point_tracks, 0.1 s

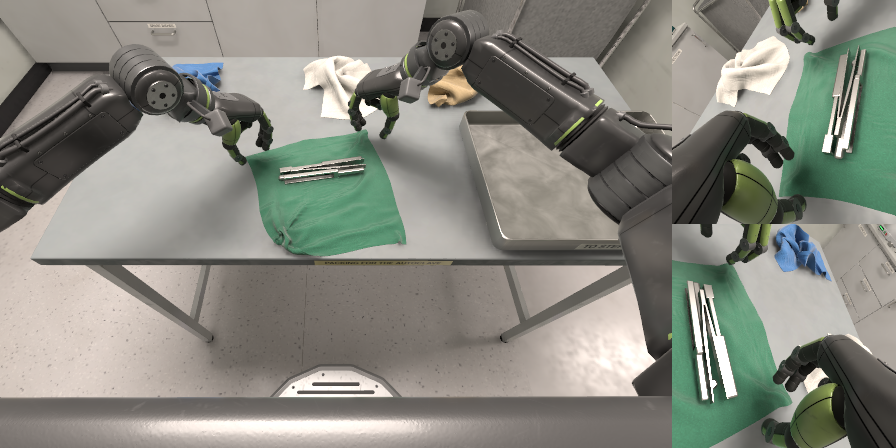R 71 -190 641, -1 52 85, -85 -46 27, 36, tips 15 21 125, 24 72 125, 6 73 125, -10 40 66, -22 39 59. L -157 -138 611, 1 53 85, -63 66 -41, 36, tips 15 -21 124, 23 -73 126, 6 -72 125, -10 -40 66, -21 -40 59. Base. Head 0 58. Camera 1326, 0 -53 -85
0: (378.3, 70.0, 0.538)
1: (383.6, 131.8, 0.633)
2: (358.7, 121.1, 0.648)
3: (0.015, 0.021, 0.125)
4: (0.024, 0.072, 0.125)
5: (0.006, 0.073, 0.125)
6: (-0.010, 0.040, 0.066)
7: (-0.022, 0.039, 0.059)
10: (233.8, 94.2, 0.509)
11: (240.0, 158.2, 0.599)
12: (261.9, 141.1, 0.622)
13: (0.015, -0.021, 0.124)
14: (0.023, -0.073, 0.126)
15: (0.006, -0.072, 0.125)
16: (-0.010, -0.040, 0.066)
17: (-0.021, -0.040, 0.059)
base: (0.000, 0.000, 0.000)
head: (-0.002, 1.013)

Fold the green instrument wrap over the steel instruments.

0: (375.5, 63.9, 0.546)
1: (381.0, 125.9, 0.641)
2: (357.1, 114.7, 0.657)
10: (231.8, 88.7, 0.515)
11: (238.9, 153.1, 0.605)
12: (259.4, 135.6, 0.629)
